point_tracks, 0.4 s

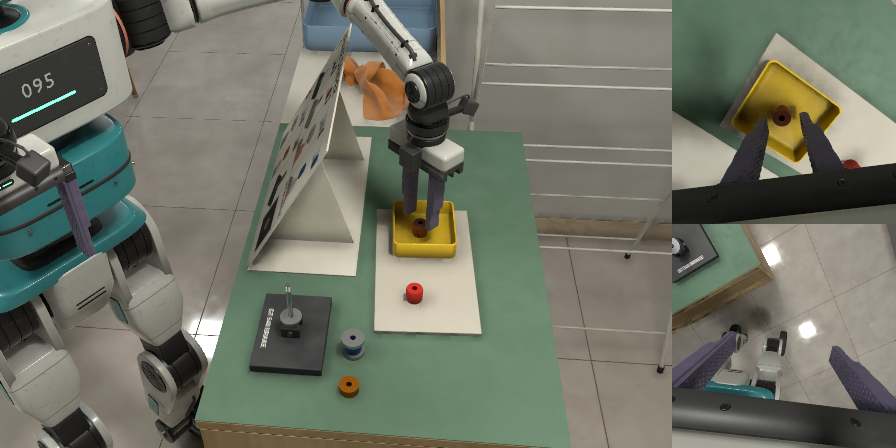R -363 62 871, 2 75 66, -66 51 -56, 128. L 150 -17 1270, 3 75 66, 64 49 -59, 44. Base. Camera 892, -2 -75 -66
0: (2.5, 197.8, 0.791)
1: (87.0, 242.4, 0.912)
2: (-22.0, 309.8, 0.830)
10: (423.7, 158.2, 1.191)
11: (432.9, 222.2, 1.252)
12: (407.3, 204.7, 1.289)
base: (0.000, 0.000, 0.000)

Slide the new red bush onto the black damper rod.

0: (2.5, 198.0, 0.791)
1: (87.1, 242.6, 0.912)
2: (-21.9, 310.0, 0.829)
10: (422.3, 169.7, 1.120)
11: (434.3, 238.7, 1.177)
12: (402.8, 216.3, 1.221)
